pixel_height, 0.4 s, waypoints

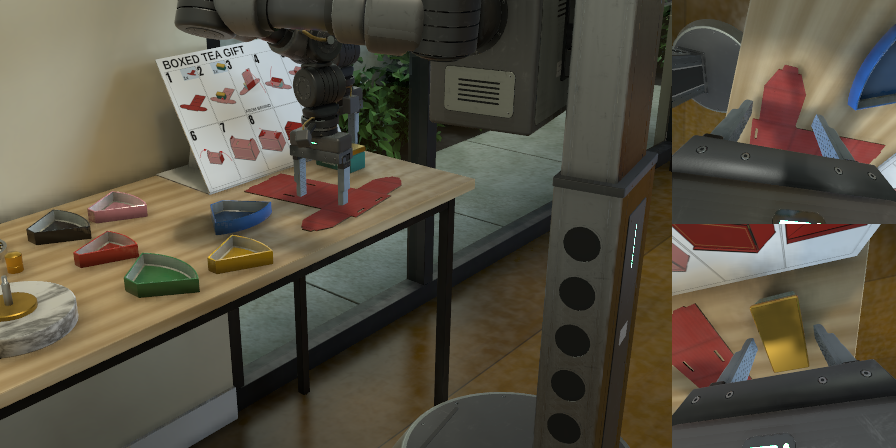R -3 570 1848, 0 100 0, 66 0 75, 80. L -38 568 1523, 0 100 0, -84 0 55, 84. Base. Camera 624, -1 38 92, 100 2 0

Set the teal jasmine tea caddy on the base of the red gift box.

R339155025500501500500 L322214012500500500500 B500500500
